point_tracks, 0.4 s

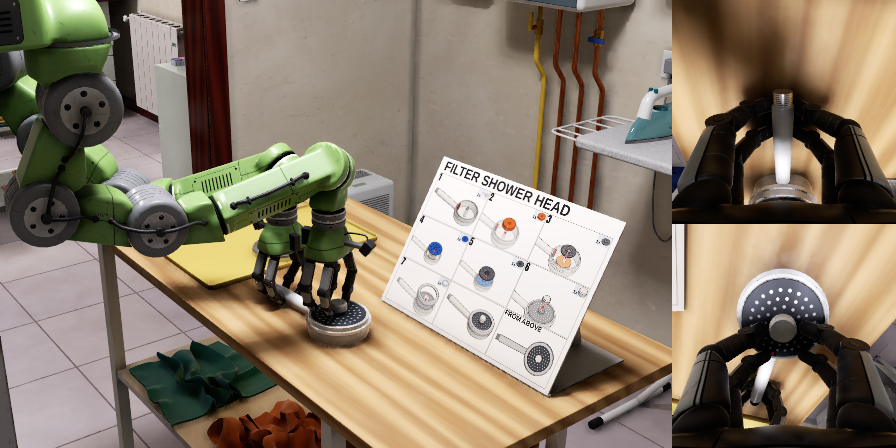R -12 138 1641, 0 93 38, -50 33 -80, 34, tips 19 -25 147, 18 25 147, -18 25 146, -18 -24 146. L -101 132 1766, 0 93 38, 78 -24 58, 17, tips 18 15 145, 18 -18 146, -18 -18 146, -18 16 146. Base. Camera 806, 0 -93 -38
0: (327.9, 238.6, 1.595)
1: (335.9, 294.1, 1.662)
2: (320.5, 306.1, 1.619)
3: (0.019, -0.025, 0.147)
4: (0.018, 0.025, 0.147)
5: (-0.018, 0.025, 0.146)
6: (-0.018, -0.024, 0.146)
10: (281.2, 233.9, 1.721)
11: (290.6, 288.4, 1.777)
12: (274.9, 293.9, 1.755)
13: (0.018, 0.015, 0.145)
14: (0.018, -0.018, 0.146)
15: (-0.018, -0.018, 0.146)
16: (-0.018, 0.016, 0.146)
base: (0.000, 0.000, 0.000)

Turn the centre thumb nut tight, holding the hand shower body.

0: (327.1, 241.9, 1.581)
1: (322.3, 297.1, 1.650)
2: (332.5, 310.4, 1.603)
5: (-0.018, 0.025, 0.147)
10: (281.2, 233.8, 1.721)
11: (287.5, 289.4, 1.773)
12: (278.0, 292.7, 1.760)
13: (0.018, -0.014, 0.128)
14: (0.019, 0.021, 0.121)
15: (-0.017, 0.020, 0.125)
16: (-0.017, -0.016, 0.130)
